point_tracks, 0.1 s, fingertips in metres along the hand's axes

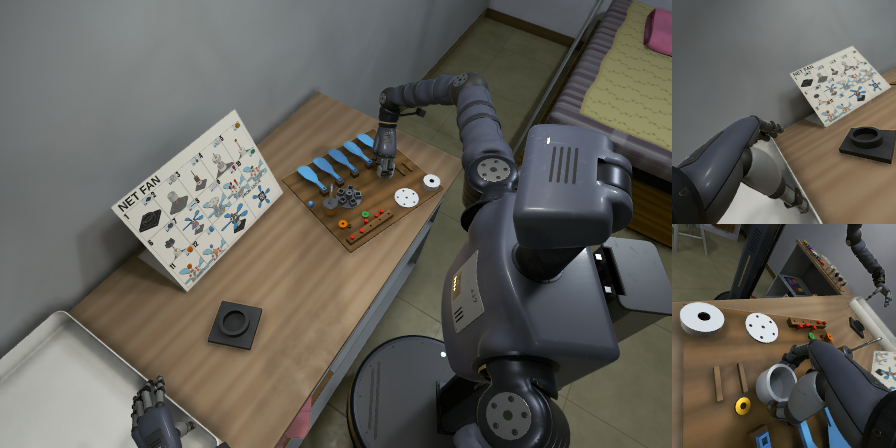R 171 -199 1416, -5 57 82, -8 82 -57, 49, tips 15 14 124, 24 79 125, 6 78 125, -10 40 62, -21 40 56. L -337 375 862, -14 1 99, 58 81 8, 96, tips 15 12 123, 21 -106 124, 4 -106 125, -13 -107 122, -28 -104 102. Base. Camera 1088, 5 -57 -82
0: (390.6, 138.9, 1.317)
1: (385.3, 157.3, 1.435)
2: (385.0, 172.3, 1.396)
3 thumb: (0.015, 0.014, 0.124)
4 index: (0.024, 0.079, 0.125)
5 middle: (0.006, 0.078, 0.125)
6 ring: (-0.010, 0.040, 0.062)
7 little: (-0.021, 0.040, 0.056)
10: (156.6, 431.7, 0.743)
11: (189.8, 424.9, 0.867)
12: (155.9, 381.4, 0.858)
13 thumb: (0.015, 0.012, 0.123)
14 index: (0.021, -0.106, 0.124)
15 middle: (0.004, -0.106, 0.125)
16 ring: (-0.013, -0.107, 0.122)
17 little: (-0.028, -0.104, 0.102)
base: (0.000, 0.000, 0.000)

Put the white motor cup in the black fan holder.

0: (390.6, 138.9, 1.317)
1: (385.2, 158.9, 1.431)
2: (385.0, 170.6, 1.400)
3 thumb: (0.017, 0.036, 0.120)
4 index: (0.022, 0.066, 0.123)
5 middle: (0.006, 0.066, 0.122)
6 ring: (-0.010, 0.040, 0.059)
7 little: (-0.020, 0.040, 0.055)
